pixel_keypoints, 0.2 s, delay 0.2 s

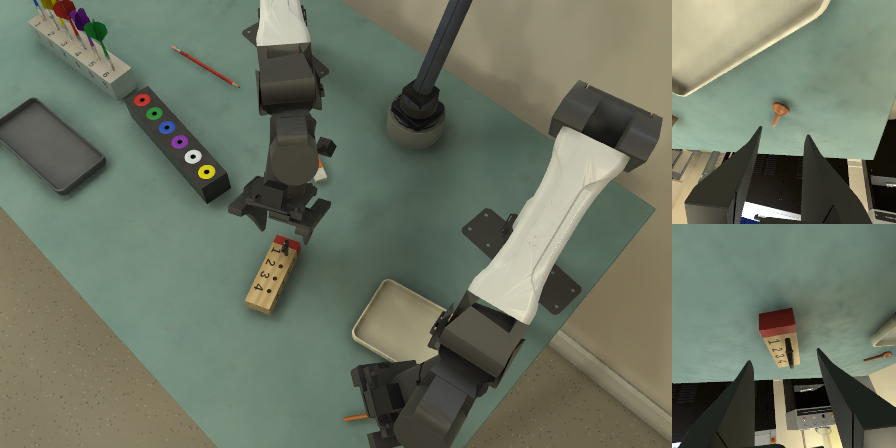R -76 10 906, -18 86 48, 95 29 -16, 68. L 74 248 791, -53 48 70, 25 88 -41, 46. Camera 861, 0 -49 -87

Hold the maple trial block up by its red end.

R461414524427506524473528525 L607731535554805527547744529
